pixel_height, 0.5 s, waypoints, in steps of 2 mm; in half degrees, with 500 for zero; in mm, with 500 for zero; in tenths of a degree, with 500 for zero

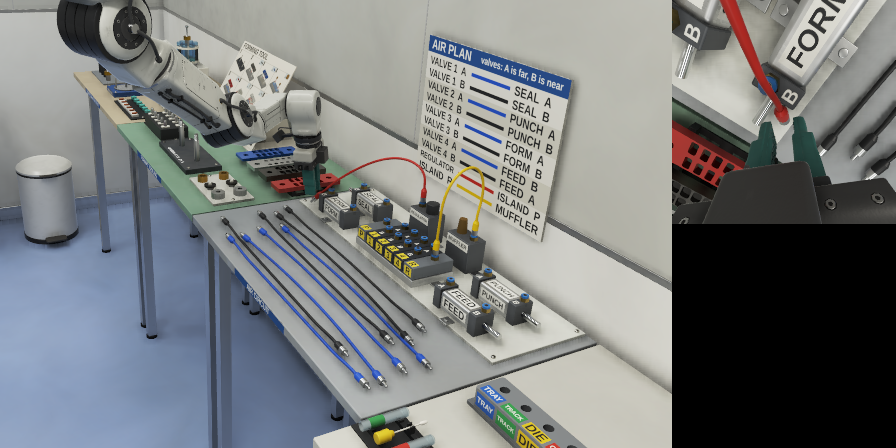R -22 702 1736, 12 99 9, -32 13 -94, 20. Base. Camera 1615, 2 42 91, 100 -5 0

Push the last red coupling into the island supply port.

R313191450500500500500 B500500500
